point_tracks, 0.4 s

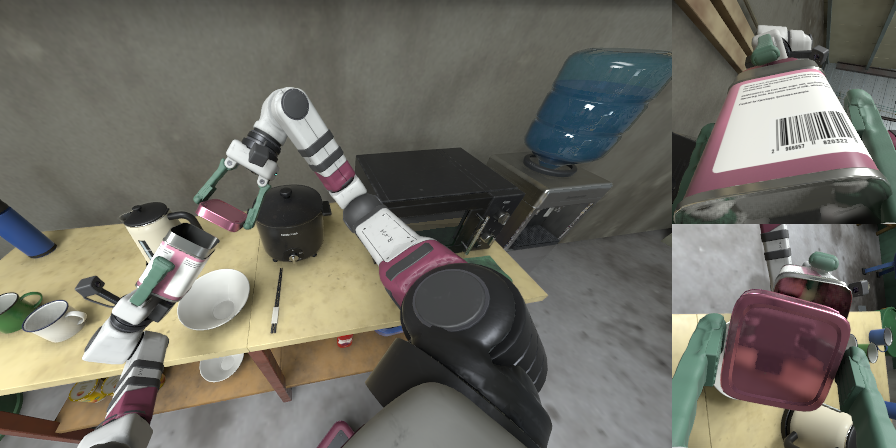R -205 -27 421, -50 87 2, -85 -49 -18, 80. L -292 61 414, 63 -78 -6, 14 19 -97, 83. Camera 659, 0 -75 -66
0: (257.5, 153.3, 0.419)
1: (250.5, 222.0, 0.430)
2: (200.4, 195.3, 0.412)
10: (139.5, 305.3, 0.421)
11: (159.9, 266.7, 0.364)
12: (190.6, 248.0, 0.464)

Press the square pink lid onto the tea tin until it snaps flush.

0: (235.2, 158.4, 0.406)
1: (227.6, 228.1, 0.416)
2: (176.8, 204.4, 0.391)
10: (139.2, 305.2, 0.420)
11: (161.4, 265.5, 0.367)
12: (189.5, 248.5, 0.459)
